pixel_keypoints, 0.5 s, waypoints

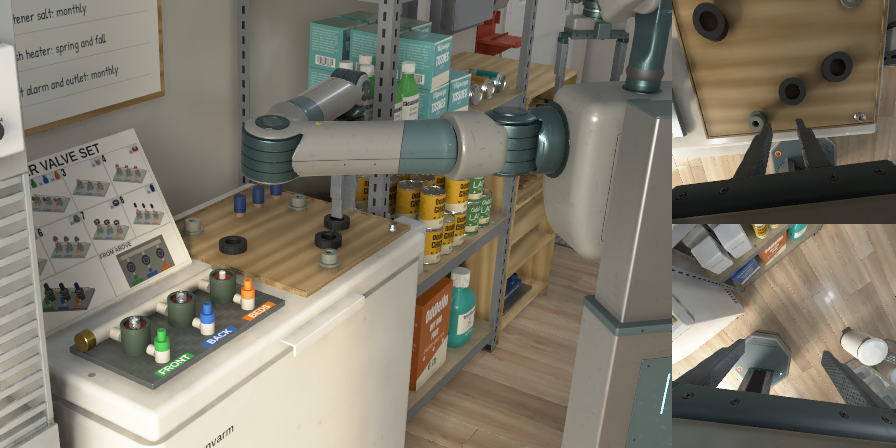R 580 -315 2124, -3 92 39, 97 -6 22, 128. L 16 -34 1920, -4 92 39, 51 -32 80, 40. Base. Camera 1691, 4 -92 -40

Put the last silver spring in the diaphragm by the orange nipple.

R755219500718297500776295500 L561380568564450565551462567 B500500500
